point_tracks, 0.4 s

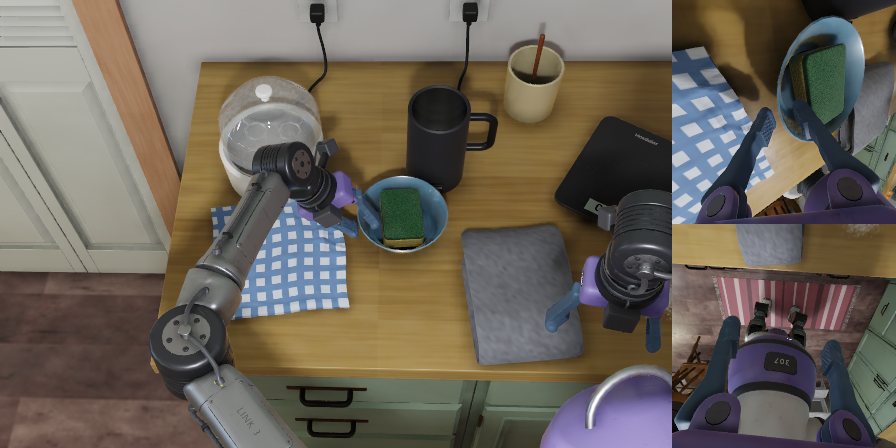R 314 122 998, 5 53 85, 97 18 -17, 100. L 41 -2 1385, 56 39 73, 82 -37 -43, 24. Camera 1228, -5 -53 -85
0: (626.9, 278.8, 0.896)
1: (550.5, 316.8, 1.008)
2: (654.8, 337.6, 0.988)
10: (317.8, 191.1, 1.298)
11: (371.5, 216.9, 1.376)
12: (349.0, 226.9, 1.395)

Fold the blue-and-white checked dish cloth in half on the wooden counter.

0: (626.8, 278.9, 0.896)
1: (550.5, 316.9, 1.008)
2: (654.9, 337.6, 0.988)
10: (292.5, 178.2, 1.261)
11: (348.4, 206.4, 1.341)
12: (321.3, 217.9, 1.361)
